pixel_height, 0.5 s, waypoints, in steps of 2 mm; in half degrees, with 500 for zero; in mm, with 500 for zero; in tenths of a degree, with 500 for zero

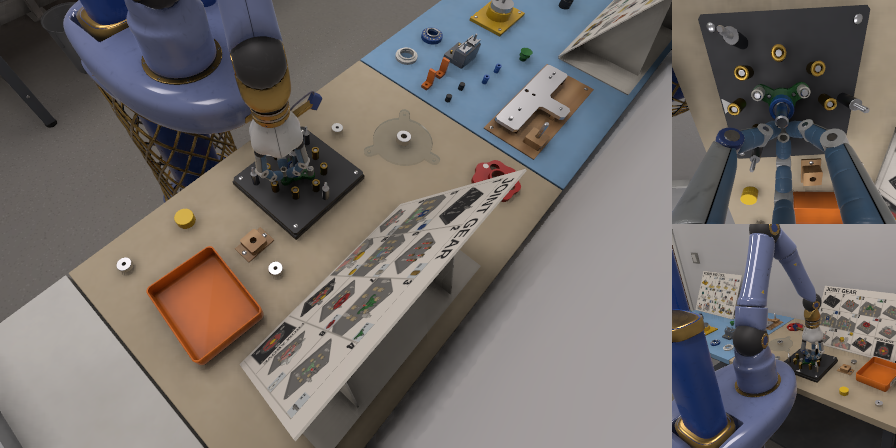R -81 604 441, 4 100 2, 25 1 -97, 9, tips 0 -12 146, 10 5 146, -11 6 146. Base. Camera 1517, 3 88 47, 100 -3 0

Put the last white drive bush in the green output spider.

R283170455500500500491t500503499i497498499m504498499 B500500500
